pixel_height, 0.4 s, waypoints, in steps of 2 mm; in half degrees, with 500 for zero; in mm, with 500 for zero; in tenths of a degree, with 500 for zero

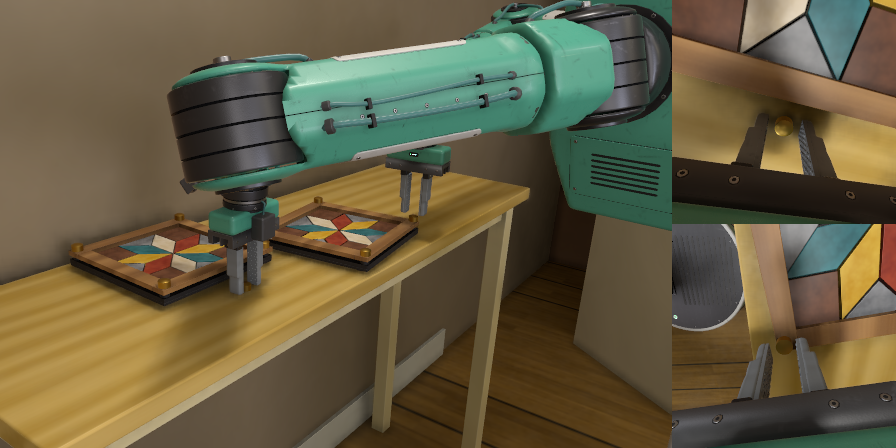R 163 360 1163, 0 100 0, -88 0 47, 25. L -122 405 896, 0 100 0, 52 0 86, 32. Base. Camera 1280, 1 33 95, 100 -4 0

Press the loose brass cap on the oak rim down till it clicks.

R413206460500501500475 L245280437500499500500 B500500500
